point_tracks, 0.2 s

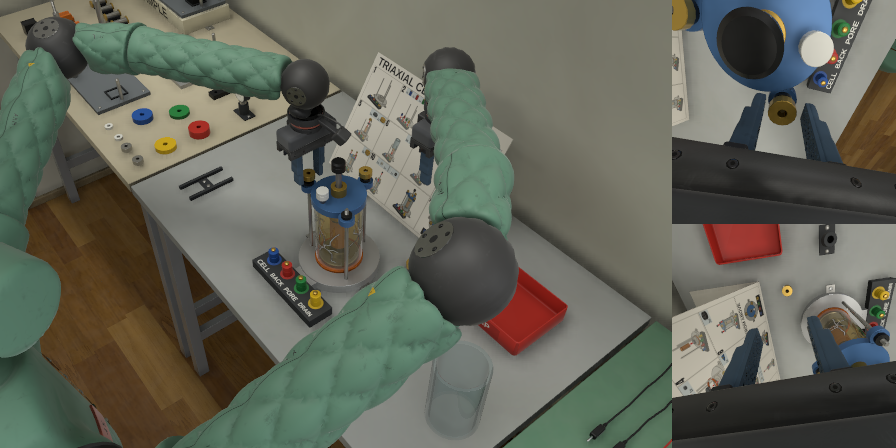R 186 -99 1310, 0 71 70, -73 48 -48, 47. L -55 -101 1402, 0 71 70, -78 44 -44, 38. Base. Camera 1151, -1 -71 -71
0: (442.0, 117.0, 1.226)
1: (447.2, 161.7, 1.326)
2: (423.1, 177.9, 1.294)
10: (305.6, 123.3, 1.318)
11: (295.9, 178.1, 1.389)
12: (318.9, 166.2, 1.415)
base: (0.000, 0.000, 0.000)

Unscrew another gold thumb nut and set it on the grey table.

0: (441.8, 116.8, 1.226)
1: (447.1, 161.6, 1.327)
2: (422.9, 177.7, 1.294)
10: (305.8, 123.4, 1.318)
11: (294.0, 175.7, 1.395)
12: (321.1, 168.7, 1.410)
